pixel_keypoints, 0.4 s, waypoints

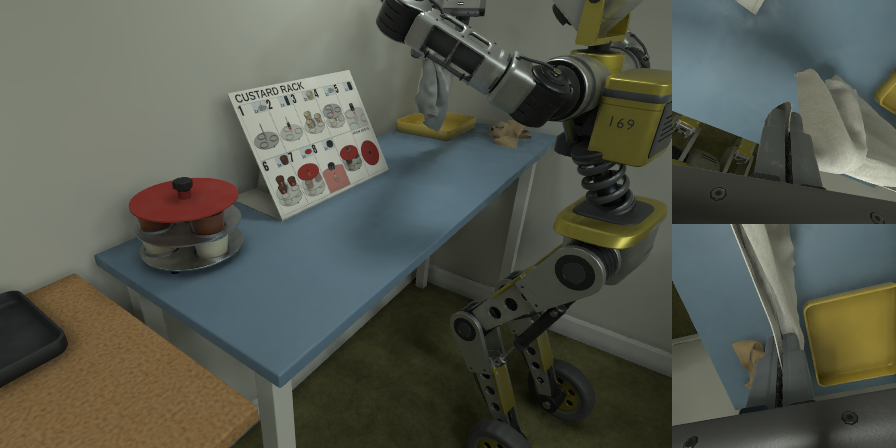R 368 -537 1328, 1 89 46, -79 -28 55, 2. L 212 -445 1153, 8 82 56, 33 -55 76, 2. Base. Camera 463, 0 -89 -46

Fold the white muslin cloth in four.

R627162500624230502621229499 L581167494581241496579244502 B500500500
